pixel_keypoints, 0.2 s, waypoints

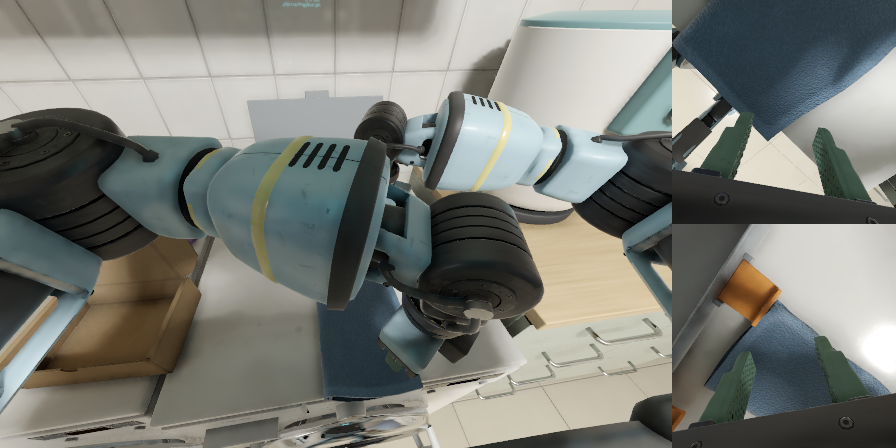R 78 12 476, 5 70 71, 87 32 -38, 54. L 101 167 314, 2 70 72, 72 -51 47, 55. Base. Head -7 43. Camera 426, 0 -73 -68

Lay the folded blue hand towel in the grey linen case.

R534435512518497511547518495 L593629482579646500555718484 B500500500 E500500
